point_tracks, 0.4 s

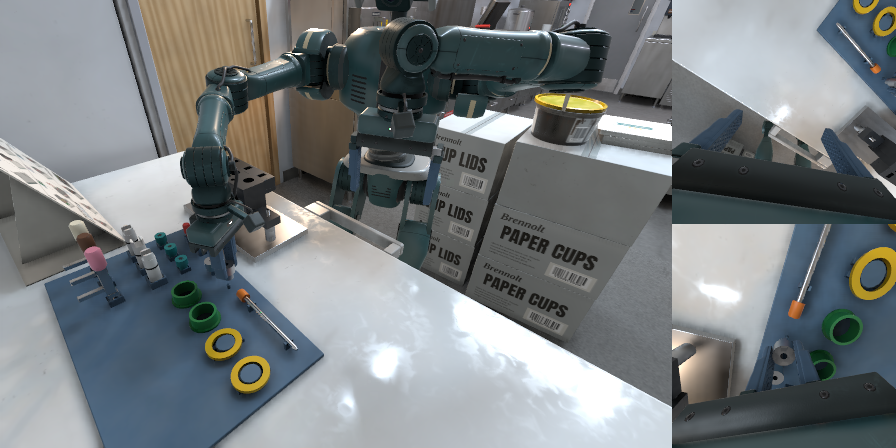R -210 82 652, -4 82 57, -25 54 -80, 27. L 89 -57 557, -2 83 56, -94 -21 27, 110. Base. Camera 498, 2 -83 -56
0: (214.9, 213.1, 0.584)
1: (231.3, 257.8, 0.671)
2: (218.8, 273.8, 0.633)
10: (398.5, 114.1, 0.490)
11: (351.5, 181.0, 0.575)
12: (429.7, 195.3, 0.539)
base: (0.000, 0.000, 0.000)

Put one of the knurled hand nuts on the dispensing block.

0: (233.1, 170.5, 0.608)
1: (242.8, 222.7, 0.684)
2: (240.2, 228.6, 0.667)
10: (398.4, 114.0, 0.490)
11: (351.4, 180.9, 0.575)
12: (429.6, 195.2, 0.540)
